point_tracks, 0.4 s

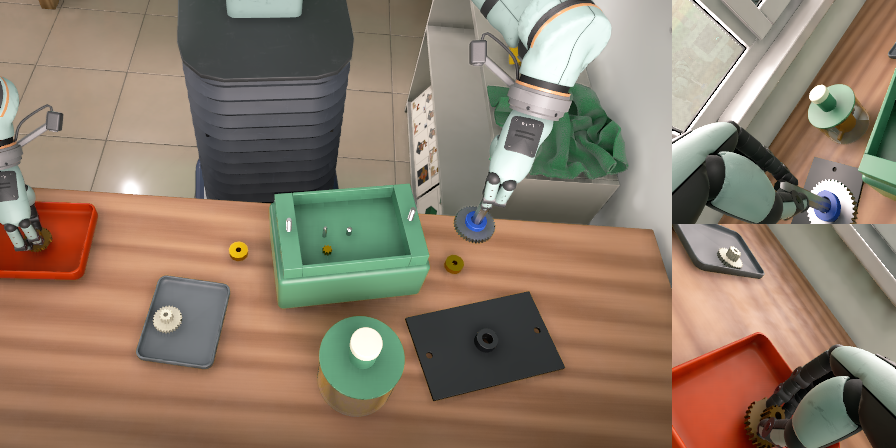R -434 14 852, -8 54 84, 22 83 -51, 8, tips 13 27 105, 18 48 106, 4 48 105. L 183 -33 711, -8 53 84, 28 -80 53, 0, tips 13 -30 105, 13 -49 105, 5 -37 53. Base. Camera 791, 8 -54 -84
0: (0.9, 183.8, 0.751)
1: (34.5, 225.0, 0.859)
2: (33.8, 241.2, 0.845)
3: (0.013, 0.027, 0.105)
4: (0.018, 0.048, 0.106)
5: (0.004, 0.048, 0.105)
10: (521.2, 129.4, 0.610)
11: (488.4, 189.4, 0.716)
12: (486.0, 202.5, 0.705)
13: (0.013, -0.030, 0.105)
14: (0.013, -0.049, 0.105)
15: (0.005, -0.037, 0.053)
base: (0.000, 0.000, 0.000)

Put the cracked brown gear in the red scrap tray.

0: (3.4, 188.2, 0.759)
1: (36.4, 228.8, 0.867)
2: (35.8, 244.1, 0.853)
10: (521.2, 128.2, 0.609)
11: (488.2, 188.6, 0.716)
12: (485.9, 201.5, 0.705)
13: (0.014, -0.043, 0.100)
14: (0.015, -0.036, 0.101)
15: (0.005, -0.037, 0.054)
